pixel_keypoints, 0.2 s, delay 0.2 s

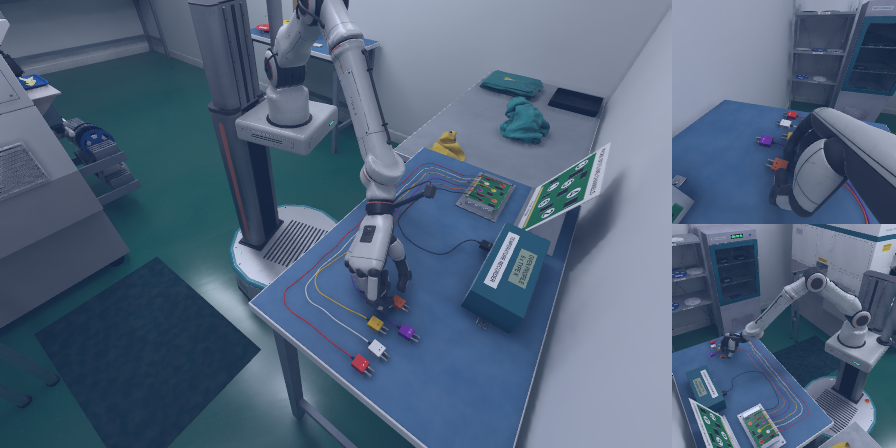R 137 169 690, 40 85 35, -63 53 -56, 14, tips 24 42 155, 25 92 157, 9 62 106, -14 57 94, -30 55 84. Base. Camera 615, 3 -71 -70

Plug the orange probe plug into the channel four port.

R541550508563608503557620509t500505500i500495500m500500500r500500500l500500500 B500500500
